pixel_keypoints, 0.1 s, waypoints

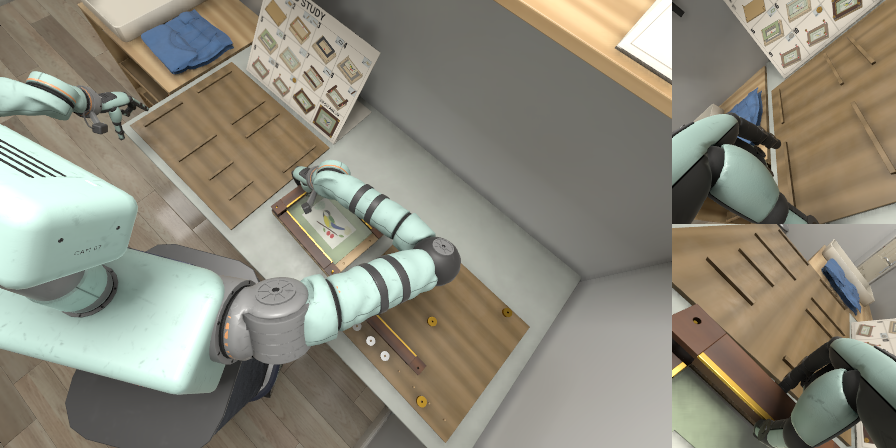R -94 -101 902, -7 34 94, -66 -72 22, 17, tips 12 18 104, 12 58 105, 6 38 53. L -521 -263 814, -8 35 93, -40 84 -35, 60, tips 13 10 103, 13 -89 104, 5 -36 62. Base. Camera 871, 8 -35 -93

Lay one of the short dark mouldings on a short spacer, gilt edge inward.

R465414502469450504464442500t501513497i502488497m500500500 L271294500287366498309328502t501500500i500500500m500500500 B500500500
